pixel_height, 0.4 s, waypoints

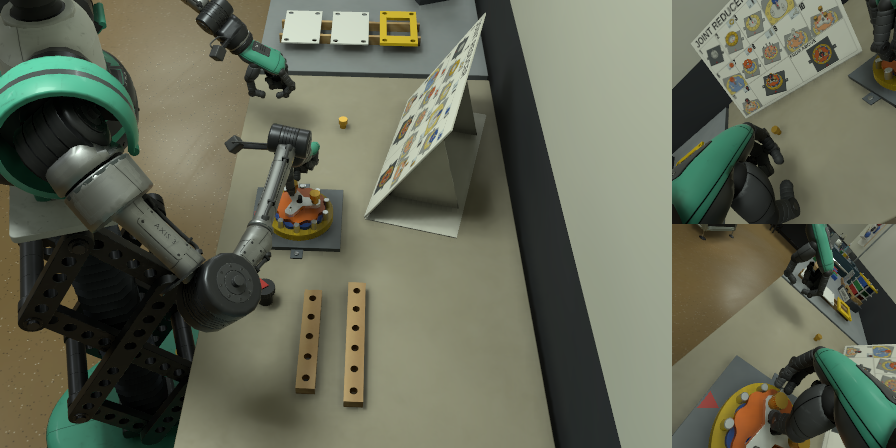R -88 972 1062, 1 100 1, 4 -1 100, 26, tips 15 26 125, 24 67 125, 6 67 125, -9 40 66, -22 39 60. L -144 951 1316, 1 100 0, -100 1 4, 11, tips 17 -28 106, 17 -66 108, 6 -44 74, -10 -40 66, -21 -39 59. Base. Camera 1051, 0 72 70, 100 0 0

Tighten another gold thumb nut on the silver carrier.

R291181080501398503490t500507500i500495500m500495500r500500500l500500500 L270098100t501500500i500500500m500500499r500500500l500500500 B500500500
